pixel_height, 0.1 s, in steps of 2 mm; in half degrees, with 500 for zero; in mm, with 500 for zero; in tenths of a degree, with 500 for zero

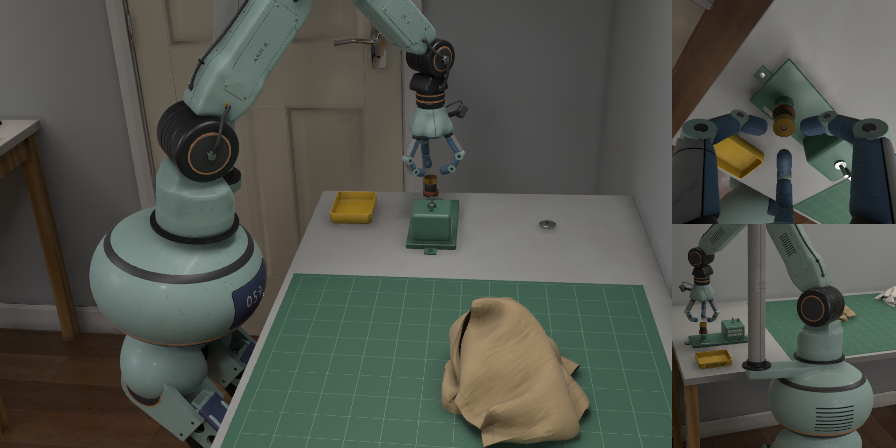R 166 672 1615, 0 100 0, 11 0 -99, 40, tips 0 -28 133, 24 14 133, -24 14 133. Base. Camera 1549, -2 44 90, 100 5 0

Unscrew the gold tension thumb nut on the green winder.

R430179429500500500501t500500500i500500500m500500500
